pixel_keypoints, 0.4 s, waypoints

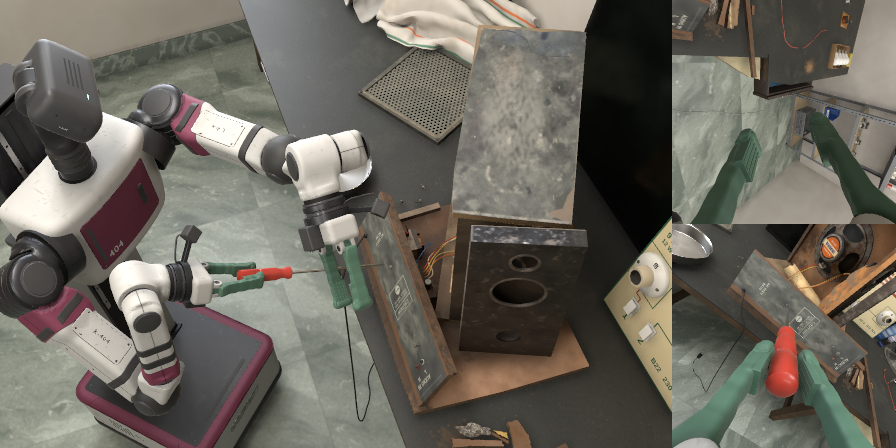R -148 90 1353, 86 -5 51, 48 43 -76, 21. L 22 109 1141, 28 96 8, 44 -5 -90, 48. Camera 1349, -8 -58 -81

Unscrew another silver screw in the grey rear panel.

R352586504415573498419581509 L492493501525609500504607500
